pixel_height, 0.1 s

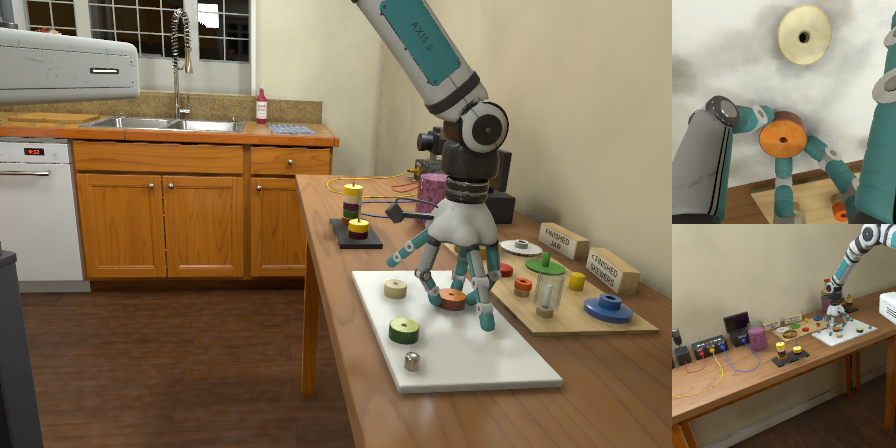R 193 310 670, 0 100 0, 89 0 45, 40, tips 0 -29 146, 112 -36 130, 16 22 147, -17 22 147, -112 -36 130. Camera 341, 2 30 95, 100 -5 0

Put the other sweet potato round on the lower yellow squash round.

R453280052500500500482t500536476i494502505m480474479r519474480l506502505
